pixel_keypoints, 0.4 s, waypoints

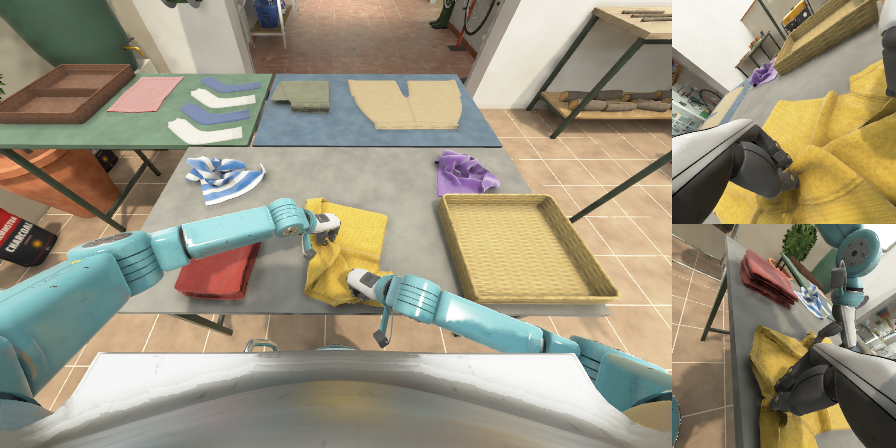R 60 186 593, 0 56 83, -68 -60 41, 0, tips 14 39 125, 22 50 125, 5 51 126. L -23 49 686, 0 56 83, -76 54 -37, 1, tips 15 -35 125, 21 -51 126, 4 -50 127. Base. Head 0 56. Camera 1433, 0 -56 -83

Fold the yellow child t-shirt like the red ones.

R526579500525609497518597503t506542477i496474485m500486492 L490488501488526498495519503t501509499i500483500m500477501 E500499
